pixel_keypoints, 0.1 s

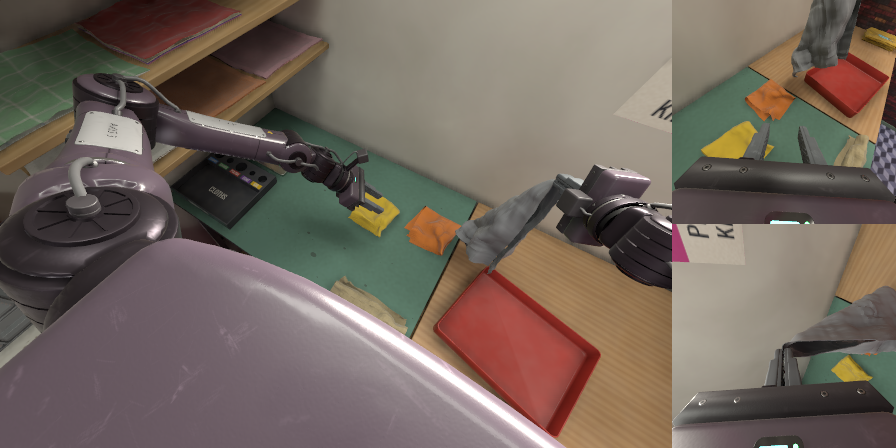R 409 -75 484, 18 -51 84, -8 84 53, 2. L 114 -59 736, 76 37 53, -3 84 -54, 40. Base. Head 35 59. Camera 837, 0 -51 -86

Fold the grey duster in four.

R758490491715434497710447491 L502437516537481497538454497 B500500500
